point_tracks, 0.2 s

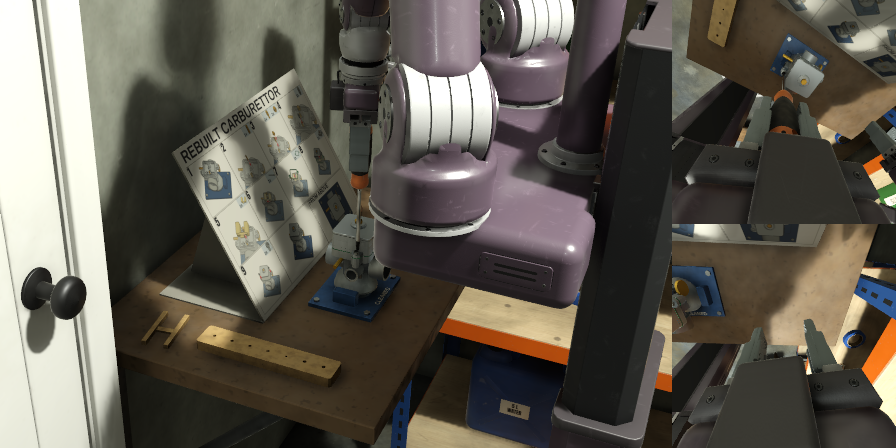R 120 -130 1659, -3 88 47, 18 -46 87, 50. L 35 -99 1400, -3 88 47, 7 -47 88, 32. Base. Camera 852, 3 -88 -48
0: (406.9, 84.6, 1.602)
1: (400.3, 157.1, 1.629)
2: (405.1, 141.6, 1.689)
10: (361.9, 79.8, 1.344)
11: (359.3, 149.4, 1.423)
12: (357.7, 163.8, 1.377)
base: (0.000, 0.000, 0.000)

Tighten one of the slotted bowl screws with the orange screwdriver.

0: (407.1, 84.5, 1.602)
1: (400.5, 157.1, 1.629)
2: (405.2, 141.6, 1.689)
10: (362.5, 81.1, 1.344)
11: (356.9, 151.8, 1.420)
12: (361.0, 163.8, 1.382)
